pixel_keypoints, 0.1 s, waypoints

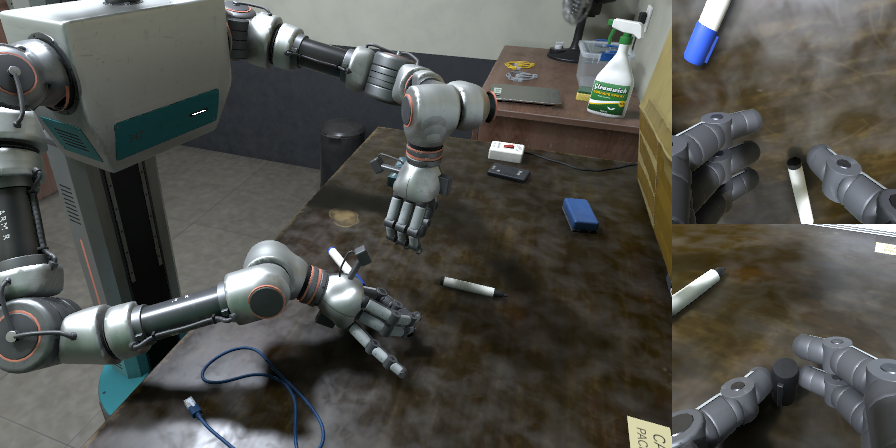R 110 155 835, 90 37 22, 4 43 -90, 15, tips 0 -16 145, 23 15 146, 0 16 147, -23 102 129. L 141 20 930, -2 85 52, 61 -40 68, 31, tips 0 25 145, 23 -23 146, 0 -24 146, -23 -24 147. Base. Camera 1340, 1 -86 -52

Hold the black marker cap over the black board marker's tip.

R500604498565631502568653497t500499500i500493500m500500499r500500500 L621453487616530492609554481t500500500i500500500m500500500r500500500 B500501500
